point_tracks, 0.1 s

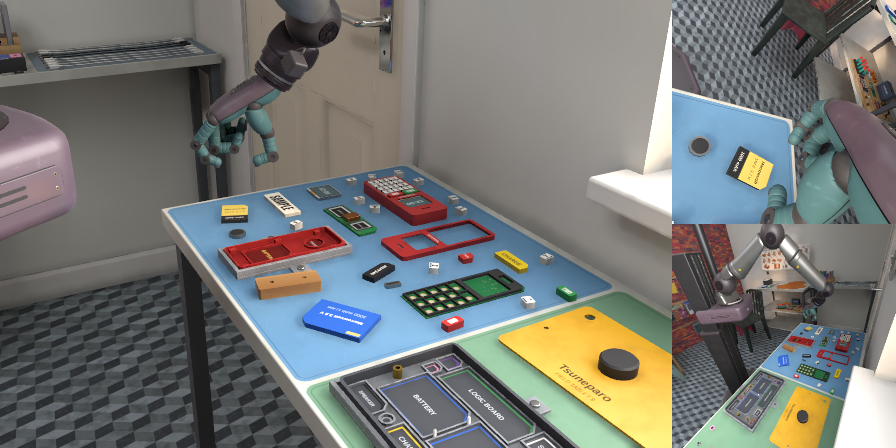R -141 -80 1091, 1 91 42, -100 3 -5, 27, tips 16 18 107, 16 77 107, 6 44 74, -10 40 66, -21 39 60. Base. Camera 450, 0 -91 -41
0: (231.6, 85.7, 1.041)
1: (253.5, 167.2, 1.092)
2: (220.4, 168.2, 1.089)
3: (0.016, 0.018, 0.107)
4: (0.016, 0.077, 0.107)
5: (0.006, 0.044, 0.074)
6: (-0.010, 0.040, 0.066)
7: (-0.021, 0.039, 0.060)
base: (0.000, 0.000, 0.000)

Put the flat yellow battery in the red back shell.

0: (231.5, 85.6, 1.041)
1: (253.3, 167.0, 1.093)
2: (220.2, 168.0, 1.090)
3: (0.017, 0.017, 0.106)
